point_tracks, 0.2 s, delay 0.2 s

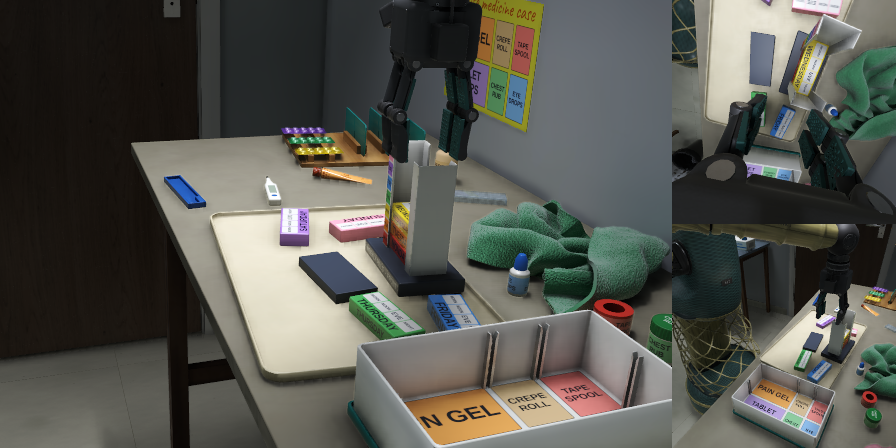R 97 -91 868, -5 93 36, 96 -6 28, 55. Camera 419, 5 -93 -36
0: (434.1, 26.9, 0.824)
1: (391.5, 140.5, 0.857)
2: (455.4, 138.5, 0.878)

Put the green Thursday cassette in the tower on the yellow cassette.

0: (421.4, 84.2, 0.802)
1: (379.3, 199.5, 0.833)
2: (443.2, 194.2, 0.858)
